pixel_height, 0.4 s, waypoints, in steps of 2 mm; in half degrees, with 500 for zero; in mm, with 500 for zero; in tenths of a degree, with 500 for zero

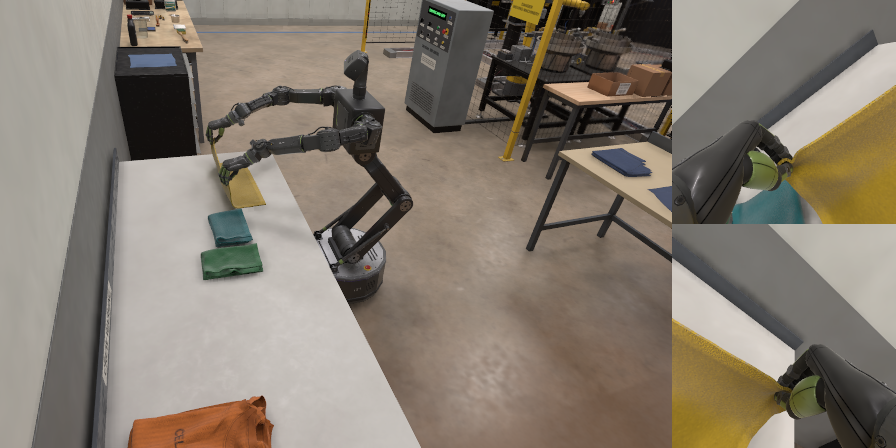R -544 1038 2105, -32 94 -11, -89 -34 -31, 0, tips 13 38 124, 21 49 125, 2 47 126, -13 47 122, -27 49 110. L -401 1039 1739, -32 94 -11, 89 34 32, 0, tips 15 -43 123, 20 -56 126, 4 -55 126, -12 -49 121, -28 -50 110. Base. Camera 2001, 5 58 81, 100 -8 0

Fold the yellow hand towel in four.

R214146468497500508500t504521491i499486494m502493496r500500500l500500500 L231185467496499508500t503481491i499515494m500506497r500500500l500500500 B500500500
